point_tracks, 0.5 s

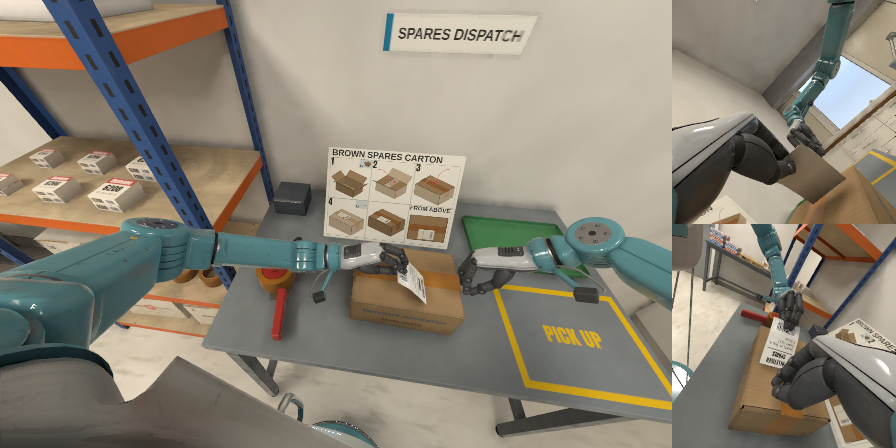R 294 144 540, -21 78 59, -85 -44 29, 0, tips 15 41 123, 21 51 125, 5 49 124. L 145 104 552, 86 39 32, -50 57 65, 0, tips 14 -41 124, 17 -50 125, 4 -52 124. Base. Head 22 46. Camera 658, 0 -69 -72
0: (502.4, 249.1, 0.469)
1: (473.6, 290.8, 0.537)
2: (464.5, 286.0, 0.543)
3: (0.015, 0.041, 0.123)
4: (0.021, 0.051, 0.125)
5: (0.005, 0.049, 0.124)
10: (355.1, 250.2, 0.514)
11: (396.8, 271.2, 0.559)
12: (402.7, 267.2, 0.546)
13: (0.014, -0.041, 0.124)
14: (0.017, -0.050, 0.125)
15: (0.004, -0.052, 0.124)
base: (0.000, 0.000, 0.000)
head: (0.386, 0.804)

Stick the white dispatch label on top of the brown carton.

0: (470.4, 247.2, 0.482)
1: (446.3, 288.1, 0.550)
2: (437.6, 283.5, 0.555)
3: (0.015, 0.043, 0.122)
4: (0.022, 0.050, 0.125)
10: (351.2, 259.9, 0.549)
11: (390.9, 281.2, 0.589)
12: (396.5, 277.8, 0.576)
13: (0.013, -0.057, 0.117)
14: (0.020, -0.036, 0.119)
15: (0.004, -0.050, 0.123)
head: (0.383, 0.804)
